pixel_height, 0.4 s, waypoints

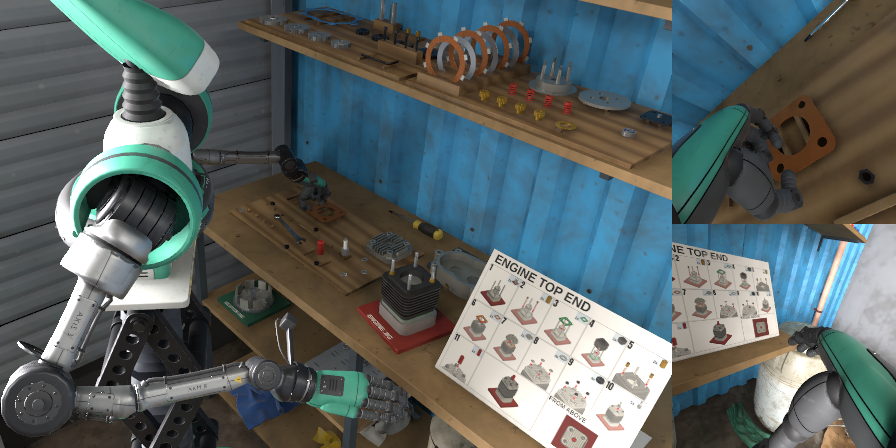R 98 872 824, 47 81 35, 88 -39 -27, 96, tips 15 -21 118, 21 115 119, 4 116 120, -12 116 116, -28 111 97. L -22 997 1721, -2 100 1, -75 -1 -67, 16, tips 17 -25 107, 17 -69 108, 6 -43 74, -10 -40 66, -22 -39 59. Base. Camera 1038, 2 52 85, 100 -5 0

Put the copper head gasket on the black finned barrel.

R367400165500500500499t500500500i500500500m500500499r500500500l500502499 L315216012500500500499t500500500i500501500m500500501r500500500l500500500 B500500500
